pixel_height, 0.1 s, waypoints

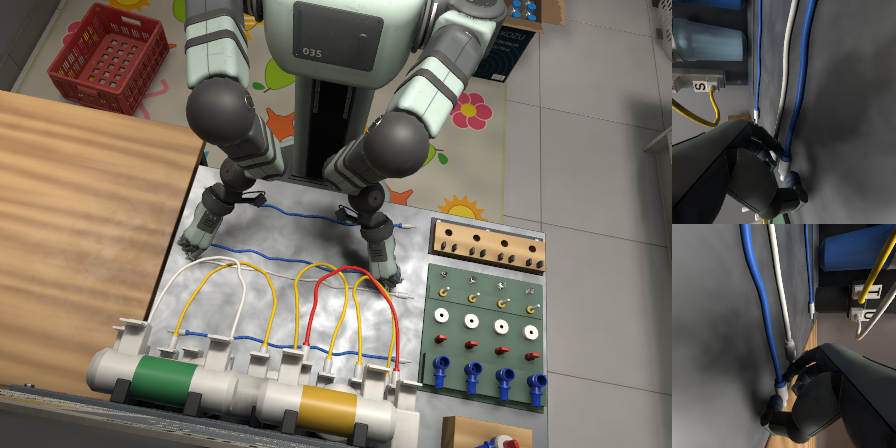R -211 955 362, -57 82 8, -17 -3 -98, 10, tips 14 23 90, 14 55 91, 5 37 62, -8 34 55. L 214 954 299, 57 82 -9, 13 2 99, 11, tips 14 -23 90, 14 -56 92, 5 -36 62, -8 -34 56. Base. Camera 956, 9 91 40, 100 -10 0

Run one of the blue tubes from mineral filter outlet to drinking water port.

R189240001500500500501t500500500i500500500m500500500r500500500 L392275001499501500501t500500501i500499500m500500500r500500500 B500500500
